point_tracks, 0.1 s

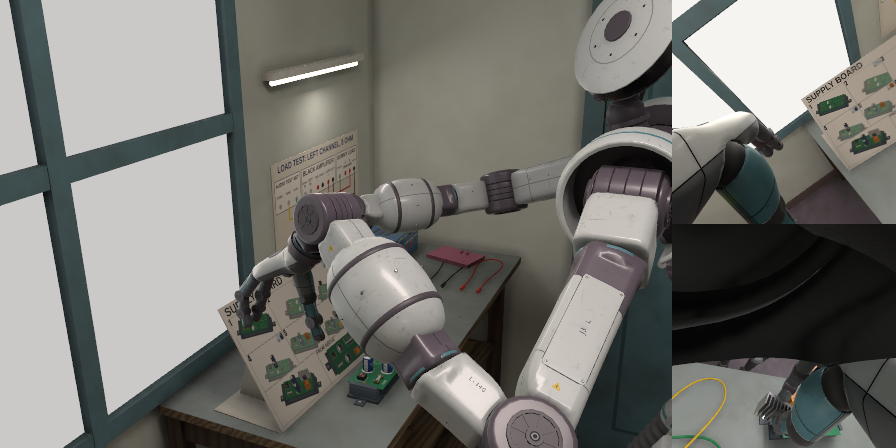R 137 197 1780, 10 96 27, 60 16 -78, 4, tips 22 41 153, 25 75 154, 9 56 79. L -93 178 1245, 3 95 32, 85 14 -51, 119, tips 21 14 152, 30 -130 154, 6 -130 154. Base. Camera 905, -3 -95 -32
0: (384.8, 255.7, 1.747)
1: (385.5, 298.7, 1.789)
2: (391.7, 301.1, 1.770)
3: (0.022, 0.041, 0.153)
4: (0.025, 0.075, 0.154)
5: (0.009, 0.056, 0.079)
10: (279.3, 259.8, 1.207)
11: (315.5, 330.5, 1.209)
12: (252.7, 314.0, 1.280)
13: (0.021, 0.014, 0.152)
14: (0.030, -0.130, 0.154)
15: (0.006, -0.130, 0.154)
base: (0.000, 0.000, 0.000)

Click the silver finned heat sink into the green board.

0: (378.0, 264.1, 1.703)
1: (379.3, 308.3, 1.743)
2: (385.9, 309.7, 1.731)
3: (0.026, 0.062, 0.145)
4: (0.027, 0.054, 0.146)
5: (0.009, 0.055, 0.080)
10: (279.2, 260.0, 1.206)
11: (315.5, 330.8, 1.209)
12: (252.7, 314.1, 1.280)
